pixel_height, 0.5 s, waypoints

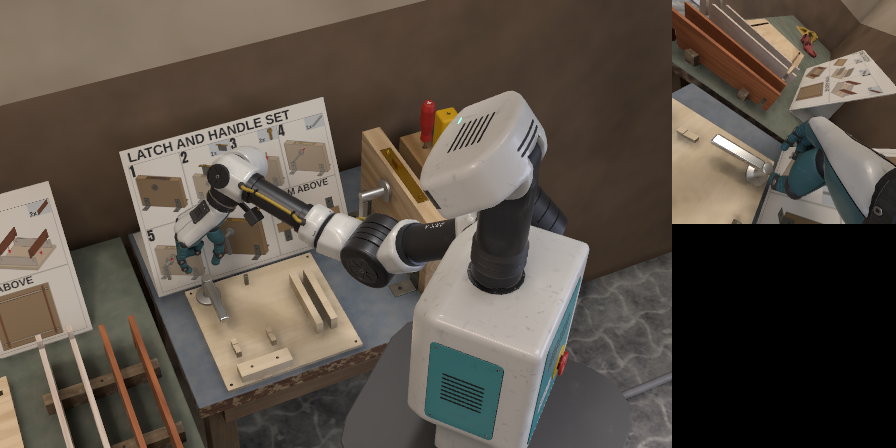R -254 1398 1285, 0 100 0, -92 0 -40, 23, tips 15 20 125, 15 74 126, 6 44 74, -10 40 66, -21 39 60. Base. Camera 1498, 0 71 71, 100 0 0

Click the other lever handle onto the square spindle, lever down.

R207281045500500501500t500500500m500500500r500500500l500500500 B500500500
